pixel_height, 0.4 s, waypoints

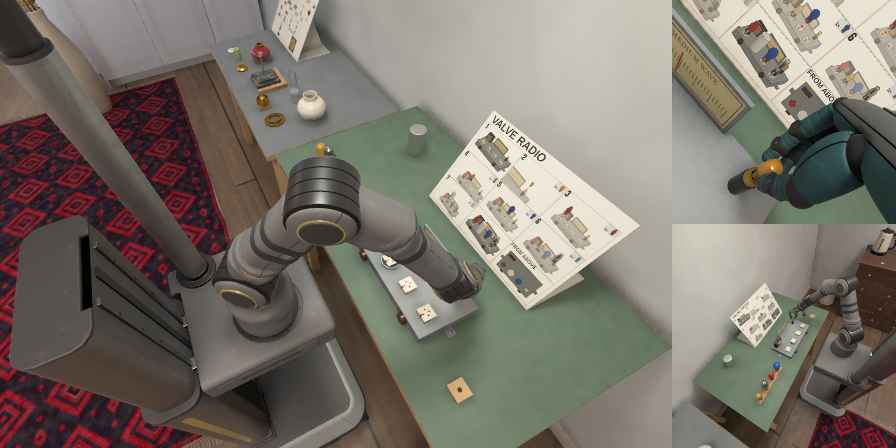R 251 734 348, -3 100 4, 83 0 55, 6, tips 13 28 104, 21 48 106, 6 47 105. Base. Camera 835, -4 81 59, 100 5 0

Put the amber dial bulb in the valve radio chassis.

R462284109500500500494t502511497i497490496m499495498 B500500500
